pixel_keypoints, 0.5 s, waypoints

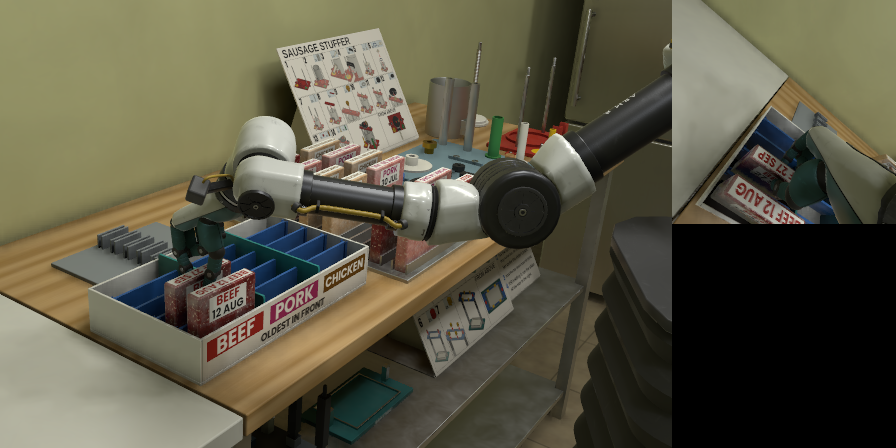R -187 72 1160, -3 93 37, -82 -24 52, 8, tips 15 30 124, 15 62 125, 6 45 63, -10 43 56, -22 42 51. Base. Camera 638, 6 -92 -39

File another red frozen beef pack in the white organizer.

R361460502369585503358579500t501503499i501496499m500500501r500500500l501499501 B500500500
